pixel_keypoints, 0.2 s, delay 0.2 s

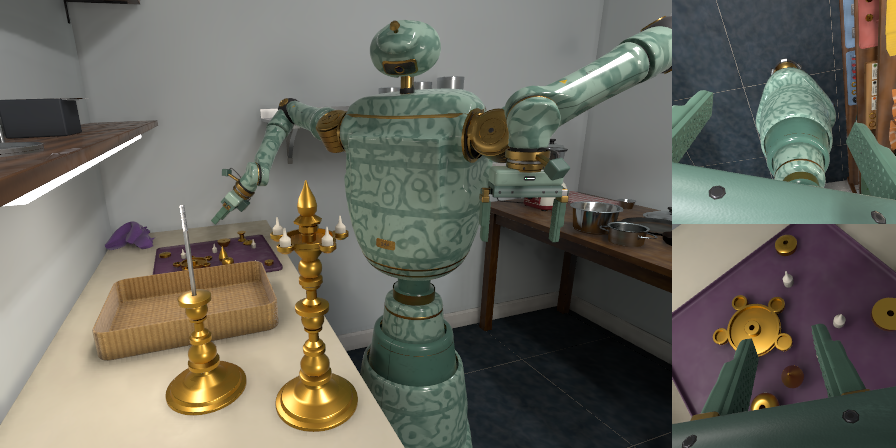R -395 -21 1399, -68 67 30, 14 -28 95, 45. L 330 18 747, 3 95 29, -99 0 12, 110. Base. Camera 523, -3 -96 -28

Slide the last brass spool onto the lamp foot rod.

R411454564389490576399484571 L687415500 B500500500
